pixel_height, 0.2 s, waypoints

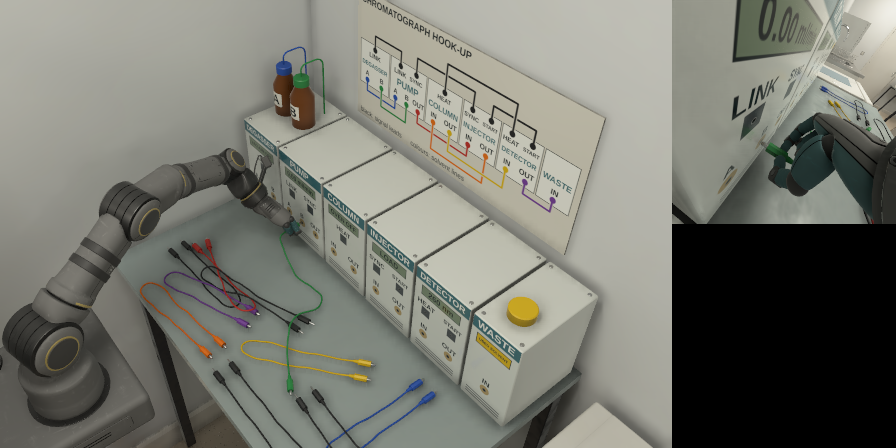R -116 1110 1164, 29 92 25, 65 0 -76, 2, tips 14 29 90, 15 48 92, 6 38 52. Base. Camera 1163, -1 68 73, 100 1 0

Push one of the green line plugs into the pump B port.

R292229053500500500498t502513494i503487491m500500500 B500500500
